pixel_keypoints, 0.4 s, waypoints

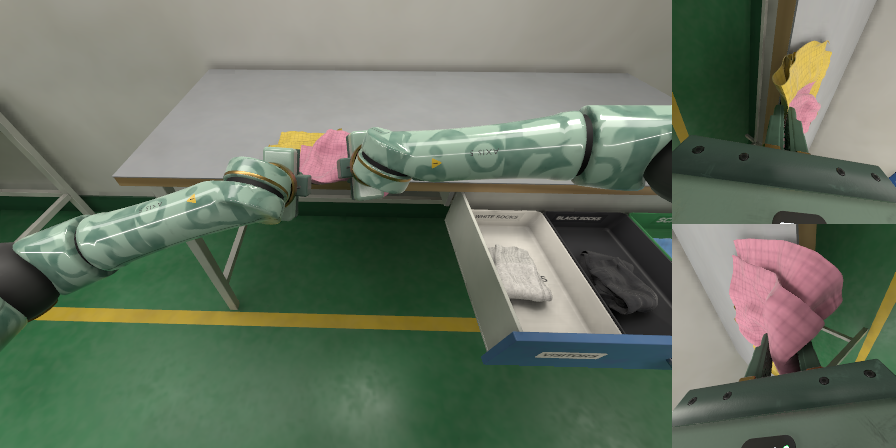R 33 -111 562, -17 -13 98, 10 98 15, 28. L -77 -88 534, 10 -24 97, 7 -97 -25, 3. Base. Head 0 48. Camera 516, 0 -67 -74

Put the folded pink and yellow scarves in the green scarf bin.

R532412499515408502516430497 L441441500460424501459438498 B500500500
